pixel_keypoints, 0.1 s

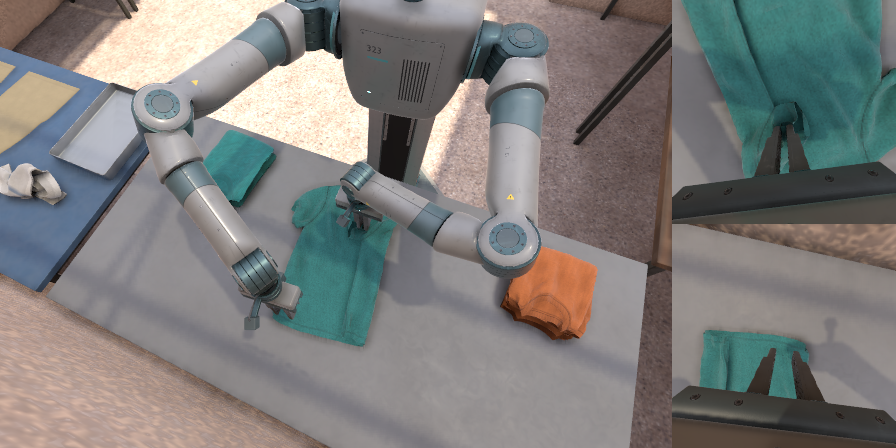R -130 220 881, 9 51 85, -94 -24 24, 30. L 82 1 1040, 11 39 92, -91 -33 25, 11. Base. Camera 979, -6 -40 -91

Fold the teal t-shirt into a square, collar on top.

R437604500 L525473500 B500500500
